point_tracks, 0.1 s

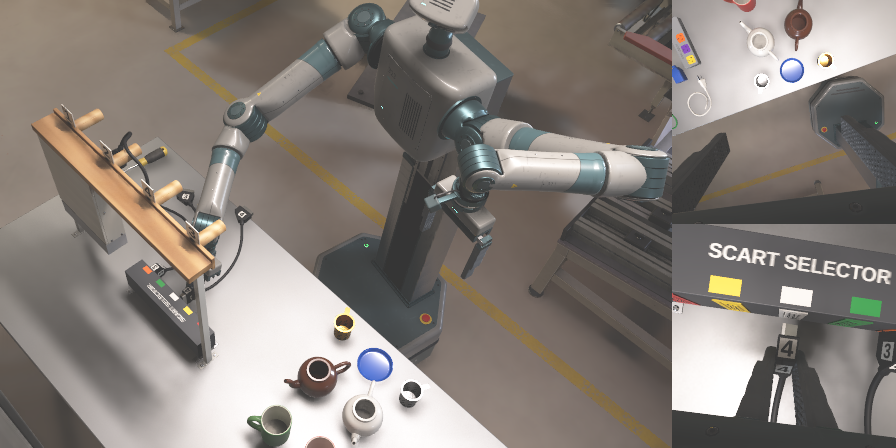R -413 195 1949, -27 71 65, -72 -60 35, 19. L 233 52 1429, -10 59 80, -56 -70 44, 128. Base. Camera 1773, 10 -59 -80
0: (197.7, 262.6, 1.871)
1: (196.1, 294.9, 1.942)
2: (187.5, 286.3, 1.956)
10: (459.3, 213.5, 1.332)
11: (423.5, 223.0, 1.461)
12: (467.8, 273.2, 1.396)
base: (0.000, 0.000, 0.000)

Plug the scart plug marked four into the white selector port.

0: (196.2, 263.0, 1.866)
1: (192.4, 293.3, 1.940)
2: (188.0, 288.9, 1.947)
10: (459.1, 213.6, 1.332)
11: (423.4, 223.0, 1.461)
12: (467.6, 273.3, 1.396)
